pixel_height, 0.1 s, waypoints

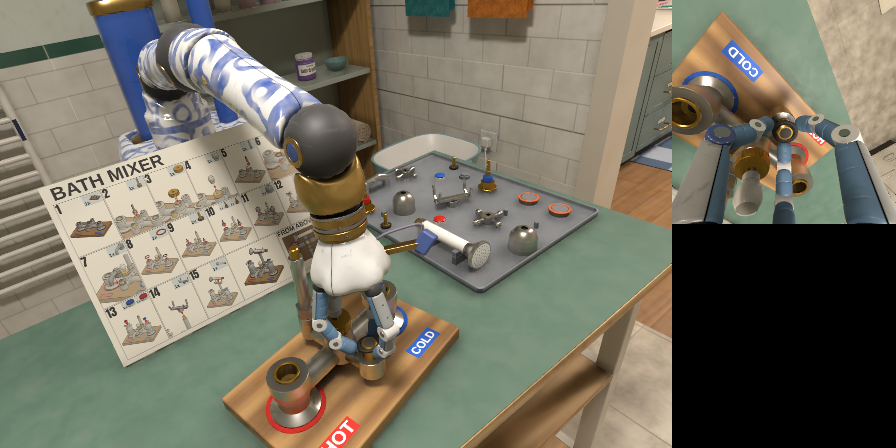R -14 402 377, 9 99 -14, -43 -9 -90, 29, tips 0 -22 147, 20 12 147, -19 11 147. Base. Camera 498, -7 52 85, 99 13 0

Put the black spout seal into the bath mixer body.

R367341093500500499498t500501499i498499499m500500500 B500499500
